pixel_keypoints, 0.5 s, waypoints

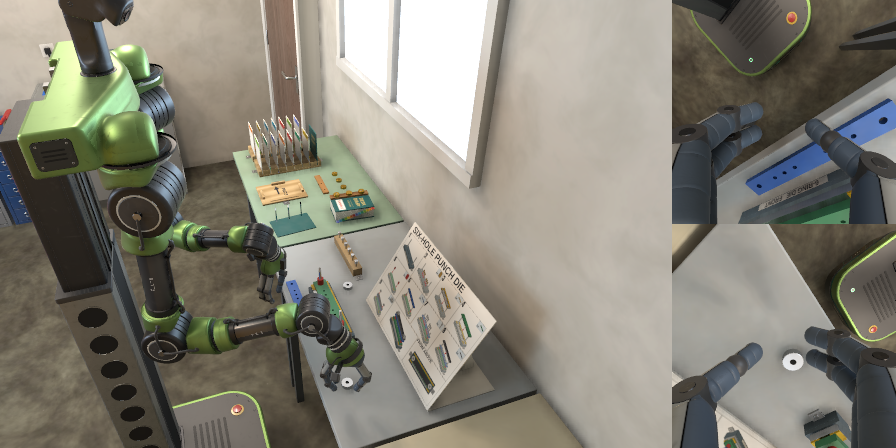R 24 394 1256, 2 82 57, -97 -11 20, 38, tips 0 -28 145, 12 27 146, -12 27 146. L -189 211 1558, -4 88 47, 46 -40 79, 38, tips 0 28 146, 12 -27 146, -12 -28 147. Base. Camera 1935, -2 -82 -57

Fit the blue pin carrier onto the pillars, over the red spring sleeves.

R508688500522741499496734501t500500500i500500500m500500500 L437555502444595505431613499t500514501i500486502m500487501 B500500500
